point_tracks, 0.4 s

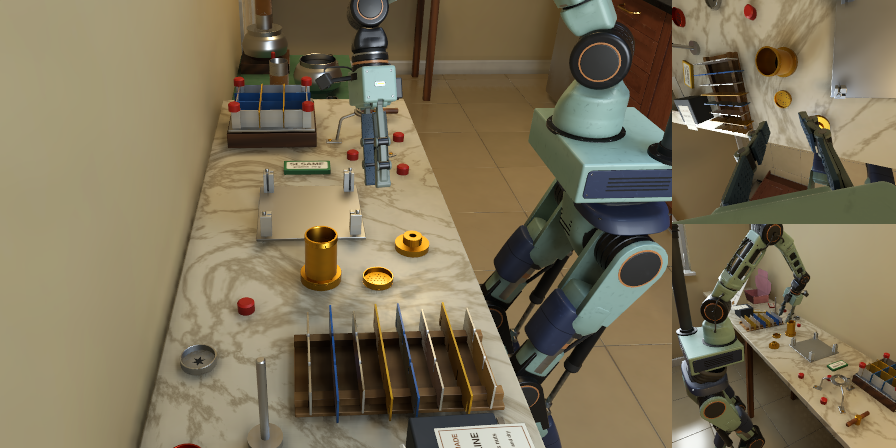R 72 -88 1143, 7 99 14, -24 -12 96, 53. Base. Camera 704, 1 -85 -53
0: (371.7, 104.1, 1.127)
1: (382.1, 174.0, 1.108)
2: (369.7, 172.2, 1.178)
base: (0.000, 0.000, 0.000)

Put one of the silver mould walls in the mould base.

0: (389.1, 125.6, 1.035)
1: (406.6, 201.5, 1.033)
2: (378.5, 198.0, 1.083)
